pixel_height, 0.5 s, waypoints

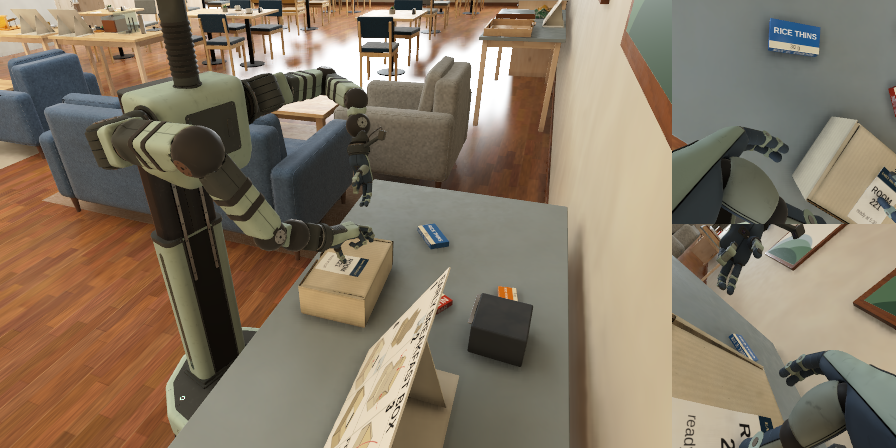R 25 647 945, 40 88 25, 76 -48 45, 70, tips 14 -2 105, 20 81 105, 5 80 105, -8 34 56. L 42 597 1143, -27 36 -89, -32 -91 -27, 70, tips 12 2 105, 20 -81 105, 5 -80 105, -8 -34 55. Base. Camera 761, -2 52 85, 100 4 0

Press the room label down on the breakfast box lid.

R370252111500500500499t496501500i500500500m500500500r500500500 L359193162500500500501t500500500i500500500m500500500r500500500 B500500500
